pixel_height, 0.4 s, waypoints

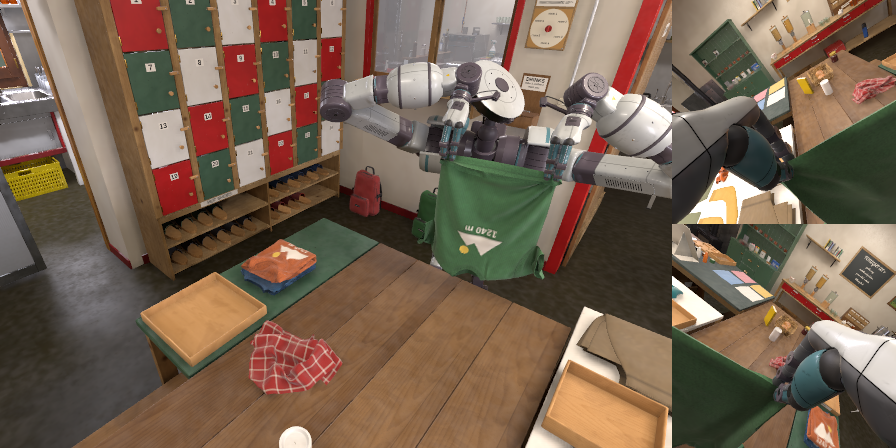R 366 404 1135, -9 98 -15, -51 -18 -84, 0, tips 21 46 154, 32 63 155, 6 62 154. L 616 405 988, -8 99 -15, 50 17 85, 0, tips 21 -45 153, 30 -63 155, 6 -62 153. Base. Camera 902, 1 51 86, 100 -2 0

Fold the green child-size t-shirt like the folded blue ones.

R449153498501500500500t503523492i497485494m500495498 L551173497501500500500t503480493i499513496m500503499 B500500500
